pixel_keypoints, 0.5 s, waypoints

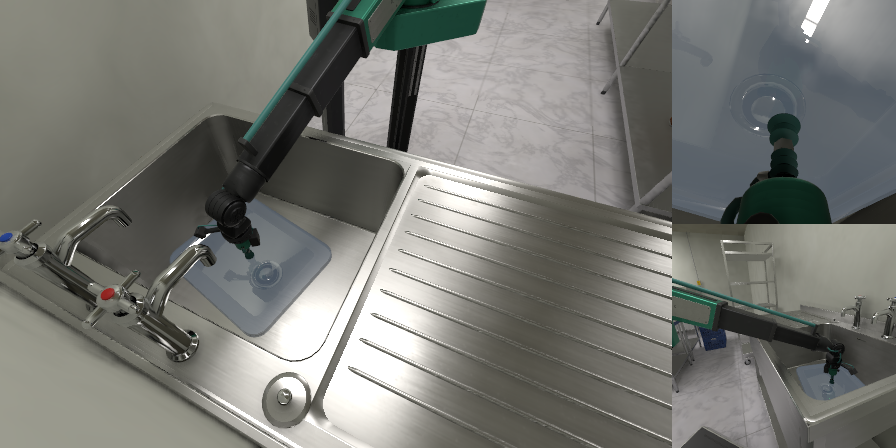R -230 83 818, 4 61 79, -22 -77 60, 0. Camera 763, -4 -61 -79

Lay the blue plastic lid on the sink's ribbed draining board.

R410409274425477301423466304
